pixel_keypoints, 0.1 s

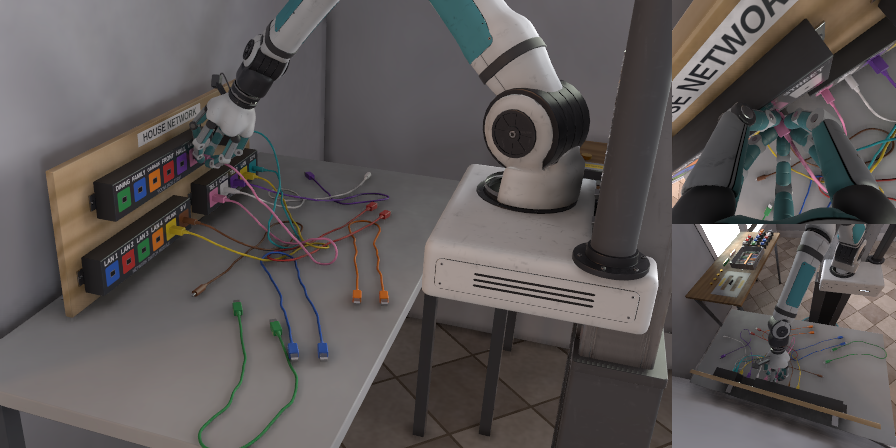R -261 -138 1543, -52 68 51, 78 63 -4, 18, tips 0 -20 145, 14 -5 145, 10 12 144, -10 13 144, -15 -5 146. Base. Camera 707, 3 -91 -41

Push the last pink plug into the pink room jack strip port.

R402336499362386499382411500t500496502i511496502m505509503r496508503l491497501 B500500500
